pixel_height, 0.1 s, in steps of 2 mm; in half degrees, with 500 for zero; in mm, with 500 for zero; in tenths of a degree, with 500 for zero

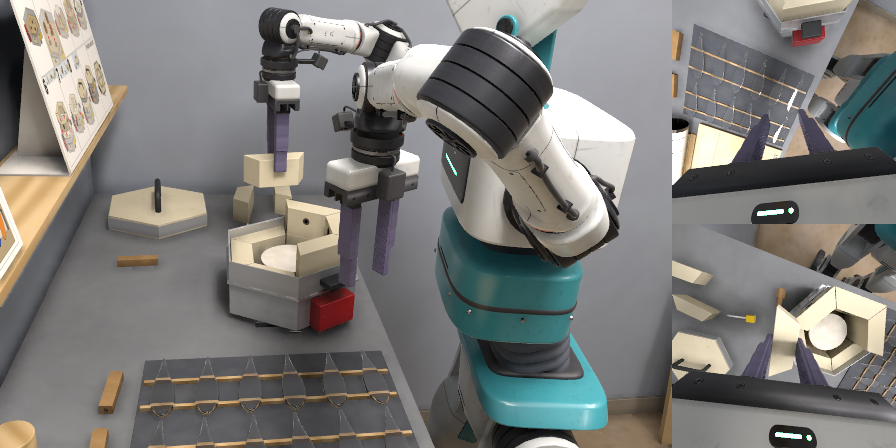R -90 398 1200, 1 100 1, 34 1 -94, 39. L 69 416 796, 0 100 0, 77 0 64, 53. Base. Camera 1493, 3 40 92, 100 -7 0

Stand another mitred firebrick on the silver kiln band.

R268165550499471500490 L363269539500500500500 B500500500
